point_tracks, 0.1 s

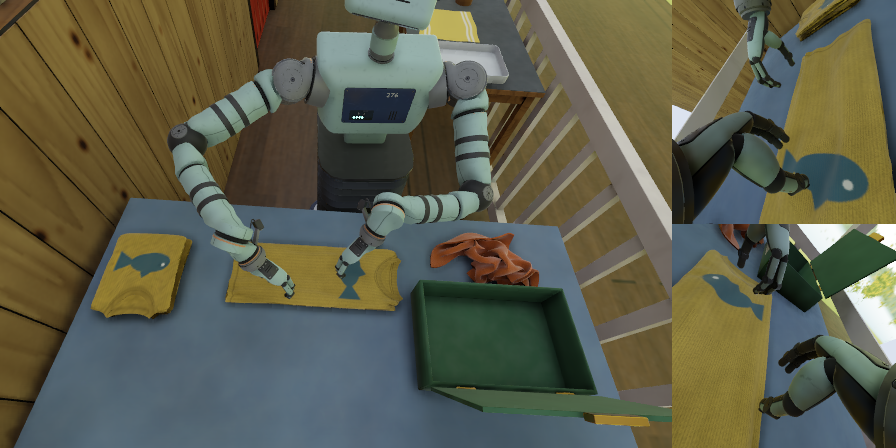R -146 157 855, -5 53 85, 85 47 -24, 47, tips 12 9 105, 18 69 105, 3 69 105. L 36 110 896, -4 53 85, 72 -57 39, 48, tips 13 -9 104, 18 -69 106, 3 -70 105. Base. Camera 1697, 5 -53 -85
0: (273.3, 264.4, 0.754)
1: (267.6, 277.7, 0.863)
2: (288.8, 291.2, 0.847)
3: (0.012, 0.009, 0.105)
4: (0.018, 0.069, 0.105)
5: (0.003, 0.069, 0.105)
10: (352.3, 242.9, 0.794)
11: (357.2, 256.4, 0.909)
12: (339.4, 272.0, 0.882)
13: (0.013, -0.009, 0.104)
14: (0.018, -0.069, 0.106)
15: (0.003, -0.070, 0.105)
base: (0.000, 0.000, 0.000)

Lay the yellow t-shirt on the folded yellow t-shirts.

0: (282.7, 263.9, 0.754)
1: (274.9, 278.6, 0.862)
2: (298.3, 289.3, 0.850)
4: (0.018, 0.070, 0.105)
5: (0.003, 0.070, 0.105)
10: (344.5, 236.4, 0.802)
11: (351.1, 251.6, 0.916)
12: (331.4, 265.1, 0.892)
13: (0.013, -0.010, 0.104)
15: (0.004, -0.069, 0.105)
